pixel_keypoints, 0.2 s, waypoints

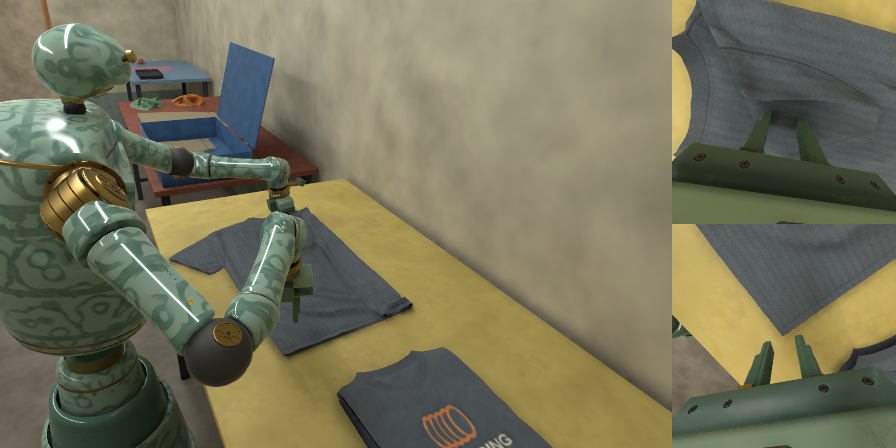R -108 198 979, -4 86 51, 99 -5 15, 31. L -164 9 1526, 12 85 52, 45 42 -79, 36. Base. Camera 726, 4 -89 -45

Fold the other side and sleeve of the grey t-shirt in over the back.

R448569500437638500461635500 L440457492448511491442500491 B500500500
